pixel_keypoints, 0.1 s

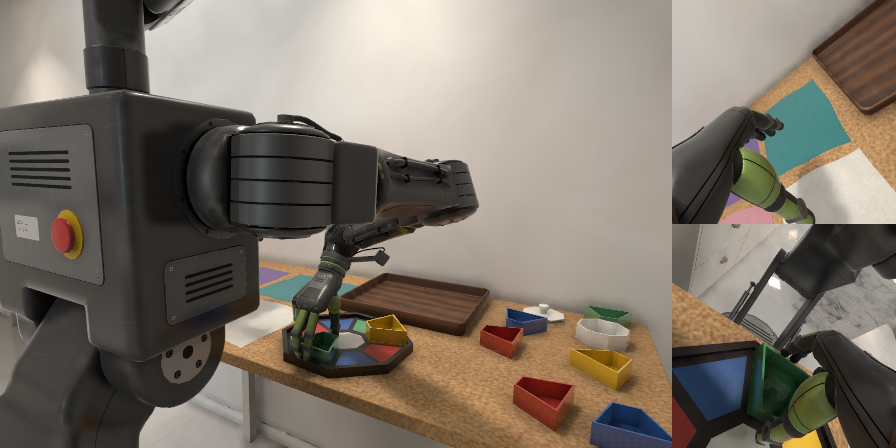R -31 235 795, -2 99 15, -57 11 -81, 89, tips 15 -5 124, 24 99 125, 6 99 126, -10 40 66, -22 40 58. L -159 25 1041, -1 99 14, -50 12 -86, 96, tips 15 12 123, 21 -106 124, 4 -106 125, -13 -107 122, -28 -104 102. Base. Camera 386, 1 -99 -14

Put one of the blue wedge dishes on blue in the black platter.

R484576496500649500465679494t500499500i499501500m500500500r500500500l501500501 L438444500424517500452508500 B500500500
